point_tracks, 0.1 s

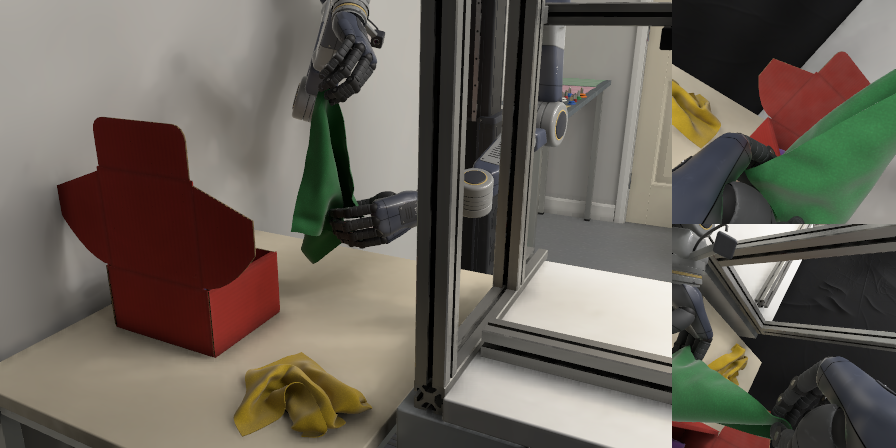R -11 -212 1106, -59 80 -10, 63 37 -68, 1, tips 15 42 122, 21 56 124, 4 59 124, -12 55 122, -28 57 109. L 9 -21 1186, -89 5 45, 41 -33 85, 30, tips 15 -24 124, 21 -69 125, 4 -69 125, -13 -70 122, -28 -72 110. Base. Camera 549, -3 -94 -34
0: (370.9, 36.5, 1.119)
1: (324.3, 91.9, 1.113)
2: (332.3, 95.0, 1.099)
3: (0.015, 0.042, 0.122)
4: (0.021, 0.056, 0.124)
5: (0.004, 0.059, 0.124)
6: (-0.012, 0.055, 0.122)
7: (-0.028, 0.057, 0.109)
10: (404.3, 206.7, 1.132)
11: (345.7, 206.6, 1.207)
12: (334.2, 215.4, 1.165)
13: (0.015, -0.024, 0.124)
14: (0.021, -0.069, 0.125)
15: (0.004, -0.069, 0.125)
16: (-0.013, -0.070, 0.122)
17: (-0.028, -0.072, 0.110)
base: (0.000, 0.000, 0.000)

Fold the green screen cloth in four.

0: (371.0, 36.4, 1.119)
1: (324.5, 91.9, 1.113)
2: (332.2, 94.9, 1.100)
3: (0.015, 0.043, 0.121)
4: (0.021, 0.055, 0.124)
5: (0.004, 0.060, 0.124)
10: (407.1, 206.4, 1.129)
11: (348.3, 206.2, 1.204)
12: (336.7, 215.1, 1.162)
